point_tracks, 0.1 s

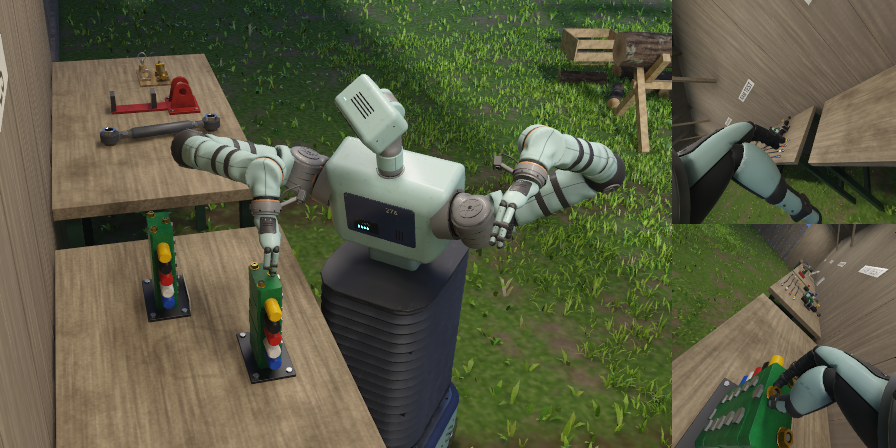R -136 96 1652, -5 86 50, 8 50 -86, 2, tips 12 28 105, 16 48 106, 6 38 58. L 314 26 1478, -18 96 22, 42 -13 90, 81, tips 13 11 103, 20 -88 105, 5 -90 105. Base. Camera 1157, 4 -86 -51
0: (271.0, 219.0, 1.591)
1: (270.3, 265.5, 1.661)
2: (270.4, 271.3, 1.642)
3: (0.012, 0.028, 0.105)
4: (0.016, 0.048, 0.106)
5: (0.006, 0.038, 0.058)
10: (516.8, 174.8, 1.452)
11: (507.6, 232.9, 1.523)
12: (495.5, 240.5, 1.433)
13: (0.013, 0.011, 0.103)
14: (0.020, -0.088, 0.105)
15: (0.005, -0.090, 0.105)
base: (0.000, 0.000, 0.000)

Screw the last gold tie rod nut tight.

0: (271.0, 219.1, 1.592)
1: (270.4, 265.8, 1.661)
2: (270.4, 271.0, 1.643)
3: (0.016, 0.034, 0.102)
4: (0.014, 0.043, 0.103)
5: (0.005, 0.038, 0.057)
10: (516.7, 174.6, 1.452)
11: (507.6, 232.8, 1.523)
12: (495.5, 240.4, 1.433)
14: (0.020, -0.089, 0.104)
